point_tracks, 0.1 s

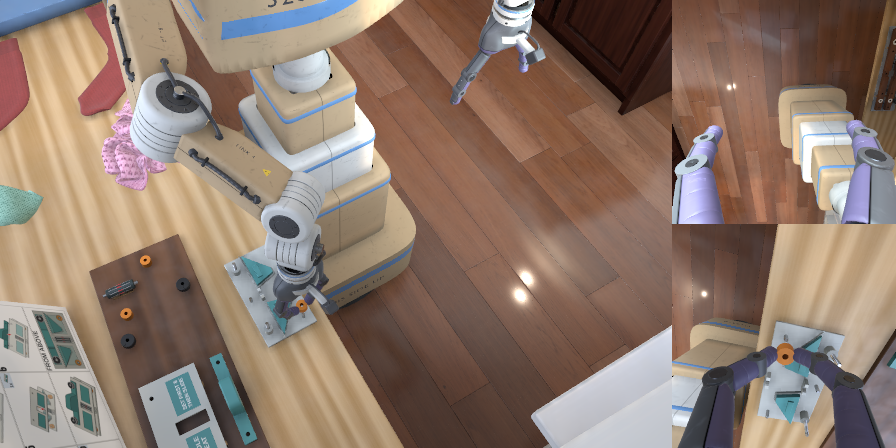R -59 140 1073, 1 49 87, -76 56 -31, 14, tips 0 -14 146, 0 16 146. L 273 -252 1077, 1 50 86, -87 43 -24, 126, tips 0 75 146, 0 -74 147. Base. Camera 1778, -1 -50 -86
0: (297.2, 274.4, 0.969)
1: (308.8, 297.0, 1.079)
2: (293.8, 308.7, 1.068)
3: (0.000, -0.014, 0.146)
4: (0.000, 0.016, 0.146)
10: (505.5, 27.0, 0.974)
11: (455.7, 95.9, 1.060)
12: (522.6, 64.6, 1.095)
13: (0.000, 0.075, 0.146)
14: (0.000, -0.074, 0.147)
base: (0.000, 0.000, 0.000)

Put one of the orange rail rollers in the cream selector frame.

0: (298.2, 278.5, 0.979)
1: (306.8, 303.4, 1.086)
2: (297.8, 310.4, 1.080)
3: (0.000, -0.003, 0.140)
4: (0.000, -0.002, 0.139)
10: (505.5, 27.0, 0.973)
11: (455.7, 95.9, 1.059)
12: (522.5, 64.7, 1.095)
